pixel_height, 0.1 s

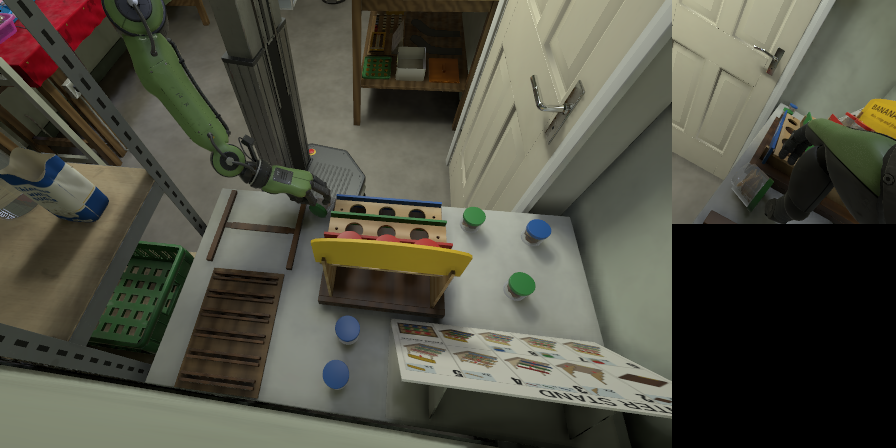R -98 655 473, 28 96 5, 95 -27 -15, 56, tips 15 11 124, 24 82 125, 6 82 125, -10 40 66. Base. Camera 741, -5 85 52, 100 6 0

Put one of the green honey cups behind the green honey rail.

R312199072507515502501t500500500i500499500m500500500r500500500 B500500500
